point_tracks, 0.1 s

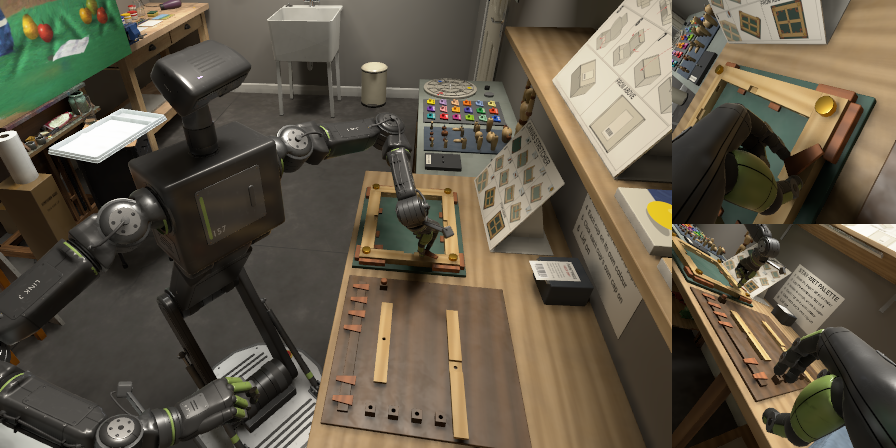R -182 346 825, 43 49 76, 69 -72 7, 36, tips 15 22 124, 24 72 125, 6 72 125, -10 40 66, -22 39 59. L 262 77 1278, -3 78 62, -64 47 -61, 8, tips 15 -31 124, 15 -65 125, 6 -43 68, -10 -41 61, -21 -40 55. Base. Camera 926, -3 -79 -61
0: (196.2, 393.2, 0.734)
1: (228.6, 416.4, 0.823)
2: (249.2, 394.3, 0.827)
3: (0.015, 0.022, 0.124)
4: (0.024, 0.072, 0.125)
5: (0.006, 0.072, 0.125)
6: (-0.010, 0.040, 0.066)
7: (-0.022, 0.039, 0.059)
10: (430.9, 216.9, 1.203)
11: (421.5, 251.6, 1.269)
12: (426.5, 246.7, 1.287)
13: (0.015, -0.031, 0.124)
14: (0.015, -0.065, 0.125)
15: (0.006, -0.043, 0.068)
16: (-0.010, -0.041, 0.061)
17: (-0.021, -0.040, 0.055)
base: (0.000, 0.000, 0.000)

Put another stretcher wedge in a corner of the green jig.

4: (0.024, 0.073, 0.125)
5: (0.006, 0.073, 0.125)
7: (-0.021, 0.039, 0.059)
10: (434.8, 208.8, 1.239)
11: (426.9, 242.4, 1.308)
12: (428.8, 238.5, 1.322)
13: (0.016, -0.035, 0.123)
14: (0.015, -0.061, 0.124)
16: (-0.010, -0.040, 0.061)
